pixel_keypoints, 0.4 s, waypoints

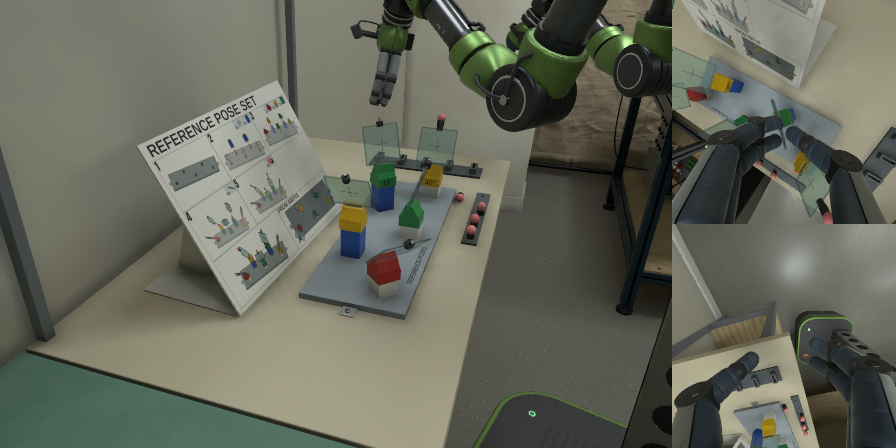R 467 -353 1451, -2 93 38, 87 19 -45, 54, tips 0 -36 145, 12 35 146, -12 35 146. L 86 -255 1145, -21 96 20, -5 -21 98, 3, tips 0 10 145, 12 -10 147, -12 -9 146. Base. Camera 550, 0 -88 -47

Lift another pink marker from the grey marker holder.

R687219500665291501697294499t500500500i500501500m500501500 L555217500t500500500i500501499m500499500 B500500500
